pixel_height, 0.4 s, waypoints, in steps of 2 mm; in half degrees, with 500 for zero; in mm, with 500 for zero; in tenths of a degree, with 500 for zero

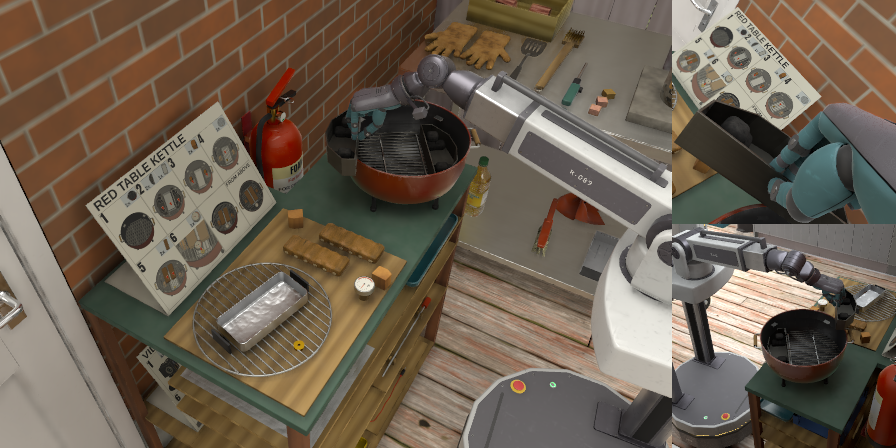R 58 850 1124, -26 97 3, -96 -26 11, 0, tips 14 39 122, 23 53 121, 5 52 123, -8 28 64, -17 31 56. Base. Camera 1981, 1 71 70, 100 -1 0

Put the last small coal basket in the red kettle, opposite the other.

R382120557500483500500t501519492i498492497m500488494r500500499l500500501
